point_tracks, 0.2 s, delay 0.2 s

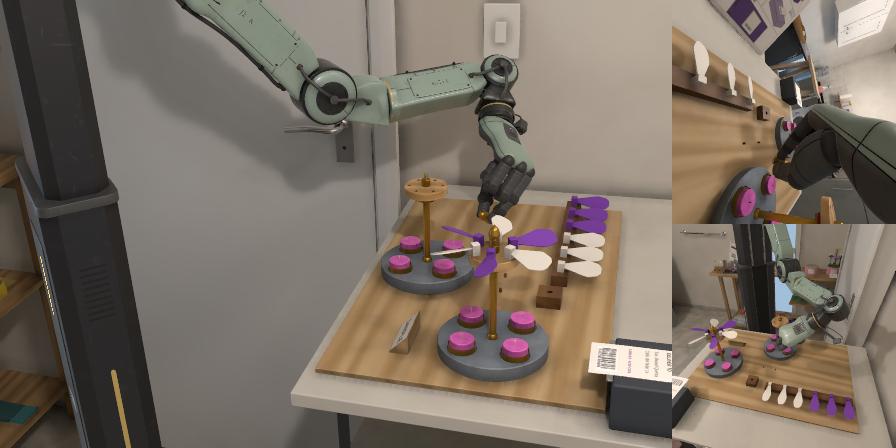R 274 -22 1549, -41 91 9, 45 28 -85, 0, tips 19 42 148, 22 68 150, 8 54 76, -13 52 67. Base. Camera 1622, -6 -90 -42
0: (517.5, 149.0, 1.538)
1: (485.2, 209.1, 1.557)
2: (491.9, 212.1, 1.540)
3: (0.019, 0.042, 0.148)
4: (0.022, 0.068, 0.150)
5: (0.008, 0.054, 0.076)
6: (-0.013, 0.052, 0.067)
base: (0.000, 0.000, 0.000)

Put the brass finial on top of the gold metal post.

0: (507.5, 136.7, 1.564)
1: (476.1, 195.1, 1.555)
2: (484.8, 197.0, 1.540)
3: (0.022, 0.055, 0.144)
4: (0.023, 0.055, 0.146)
5: (0.008, 0.053, 0.076)
